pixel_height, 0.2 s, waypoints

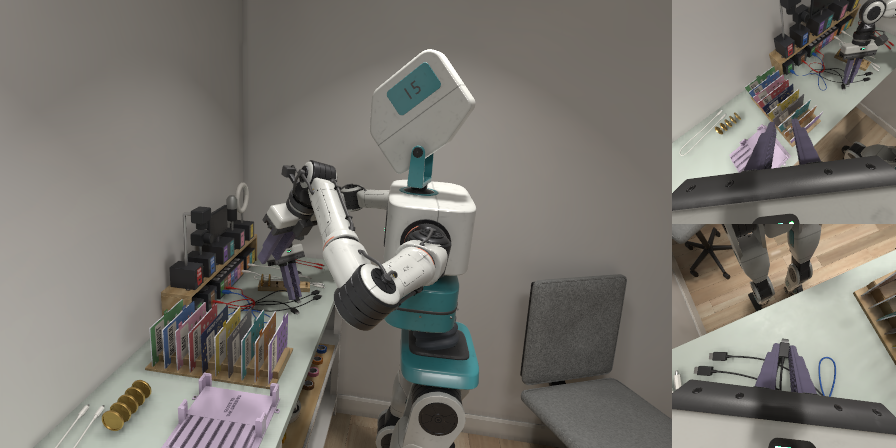R -104 702 1459, 28 92 -27, -69 0 -72, 18. L -134 398 1035, -42 82 39, 68 0 73, 30. Base. Camera 767, 2 29 96, 100 -5 0

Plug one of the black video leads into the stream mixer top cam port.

R291293070505517504483 L269254370
